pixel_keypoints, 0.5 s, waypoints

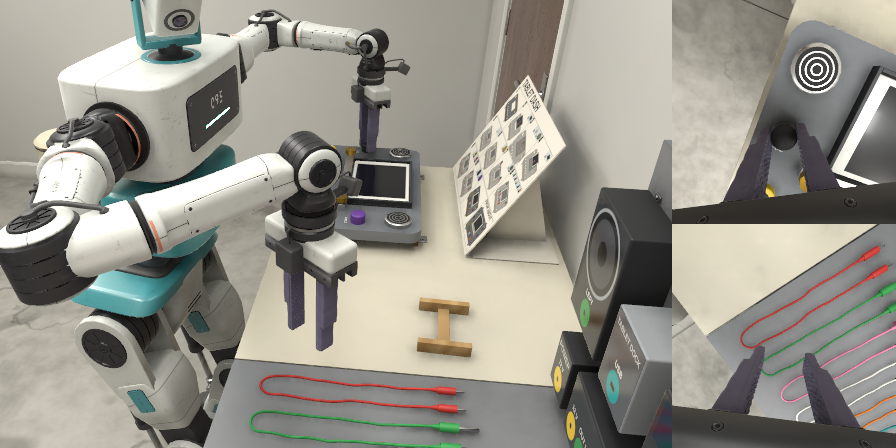R -36 148 858, -2 85 52, 69 39 -61, 48. L 82 -206 1583, -2 85 52, 40 48 -78, 31. Base. Camera 720, 2 -85 -52

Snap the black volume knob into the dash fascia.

R473550500 L533321504532389511528384496 B500500500
